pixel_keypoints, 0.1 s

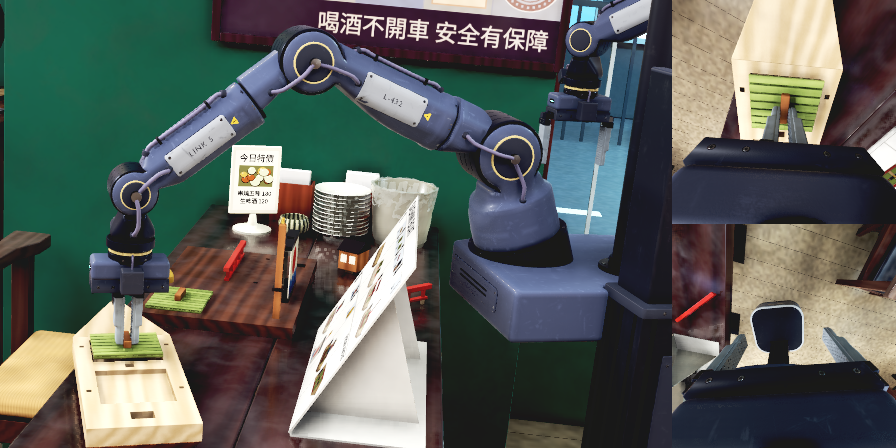R 448 -126 2062, -8 96 26, 97 1 26, 110. L -310 164 1610, -9 96 26, 96 1 29, 11. Base. Camera 1433, 8 -96 -26

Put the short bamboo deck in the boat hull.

R741307500702398500763401500 L295555501298669500284670502 B500500500
